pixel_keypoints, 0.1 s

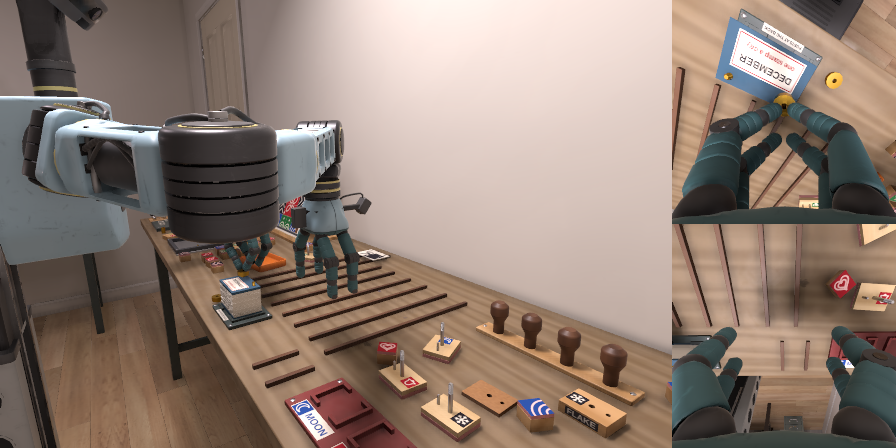R -18 89 663, 3 98 22, 51 17 -84, 94, tips 19 -55 131, 19 55 131, -19 55 131, -19 -55 131. L -189 82 862, 3 97 22, -84 -9 53, 4, tips 19 11 131, 19 -10 131, -19 -10 131, -19 10 131. Base. Camera 357, -4 -98 -22

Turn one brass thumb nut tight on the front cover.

R486472500473564503507594496t500500500i500500500m500500500r500500500 L409472496409551501418555493t500498500i500497502m500500500r500500500 B500500500
